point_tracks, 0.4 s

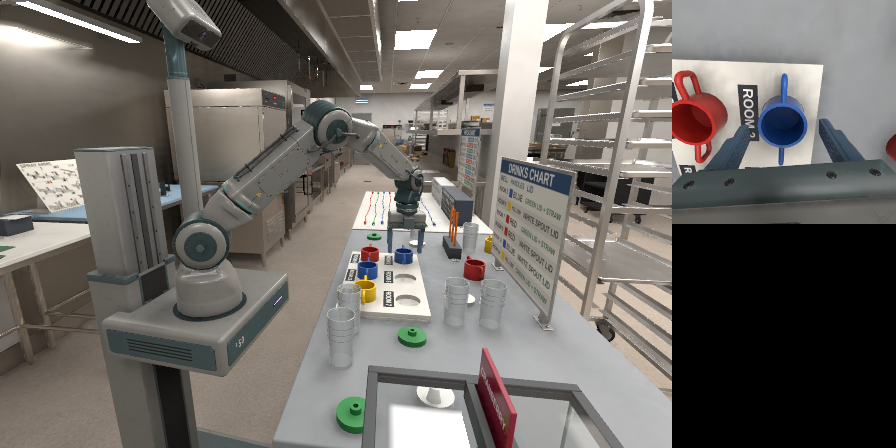R 219 80 1091, 0 97 26, 100 1 -2, 82. Base. Camera 422, 0 -97 -26
0: (405.8, 211.3, 1.059)
1: (387.5, 247.8, 1.092)
2: (419.8, 248.2, 1.089)
base: (0.000, 0.000, 0.000)

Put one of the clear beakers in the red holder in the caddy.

0: (415.0, 204.4, 0.981)
1: (395.0, 243.3, 1.020)
2: (430.3, 245.0, 1.005)
